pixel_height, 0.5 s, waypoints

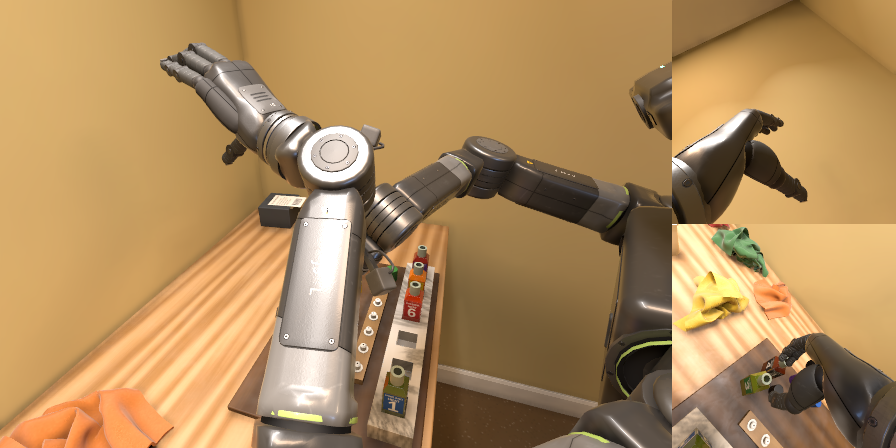R -40 411 380, 0 100 0, -100 0 0, 49, tips 15 15 124, 23 79 125, 6 79 125, -10 40 66, -21 39 59. L -162 87 450, -74 34 58, 27 94 -21, 96, tips 15 12 123, 21 -106 124, 4 -106 125, -13 -107 122, -28 -104 102. Camera 574, -1 49 87, 100 2 0

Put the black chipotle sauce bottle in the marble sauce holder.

R283332139500483500500t500499500m500501500r500500499l500500499 L211112487500500500500
